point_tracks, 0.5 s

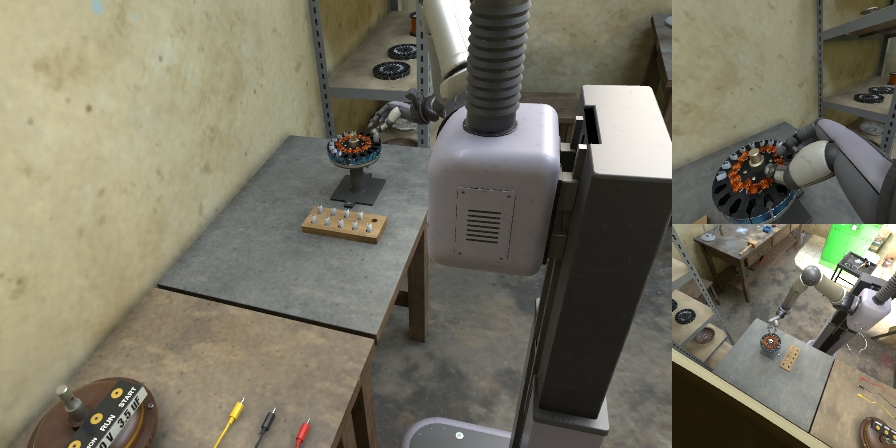R 93 -240 1276, -77 58 26, -22 -63 74, 8, tips 13 25 104, 13 54 105, 6 37 57, -8 35 53. Base. Camera 1586, -11 -79 -61
0: (411.6, 95.7, 1.245)
1: (374.0, 129.4, 1.266)
2: (370.9, 123.9, 1.287)
3: (0.013, 0.025, 0.104)
4: (0.013, 0.054, 0.105)
5: (0.006, 0.037, 0.057)
6: (-0.008, 0.035, 0.053)
base: (0.000, 0.000, 0.000)

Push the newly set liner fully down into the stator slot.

0: (403.9, 101.7, 1.261)
1: (367.0, 132.9, 1.253)
2: (361.5, 127.1, 1.270)
4: (0.012, 0.053, 0.105)
5: (0.006, 0.036, 0.062)
6: (-0.008, 0.033, 0.055)
